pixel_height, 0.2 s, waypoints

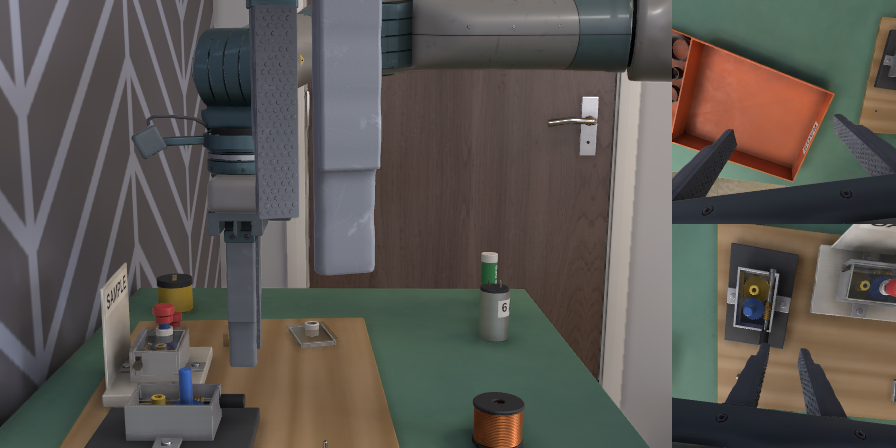R -87 253 734, 0 100 0, -1 0 100, 38. L -16 70 397, 0 100 0, -27 0 96, 128. Base. Camera 338, 0 18 98, 100 0 0

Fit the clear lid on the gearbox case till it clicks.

R268320085500493499500 L304215268500500500500 B500500500
